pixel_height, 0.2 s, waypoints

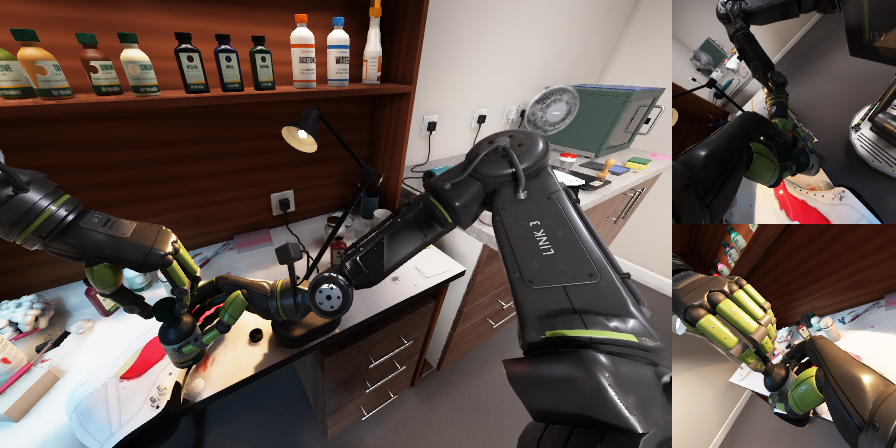R -221 326 228, -75 28 -60, -63 -3 77, 40, tips 15 17 124, 20 71 125, 4 72 125, -13 70 121, -28 68 109. L -223 266 220, 1 100 -1, -94 1 -33, 20, tips 15 -30 124, 21 -65 126, 3 -64 126, -13 -57 121, -28 -60 109. Camera 528, 0 54 84, 100 0 0

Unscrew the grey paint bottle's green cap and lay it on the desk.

R181329203500500500485t500524495i501488498m500493498r501497499l500499500 L157296280500500500485t503481494i499515495m501508497r500500500l500500500
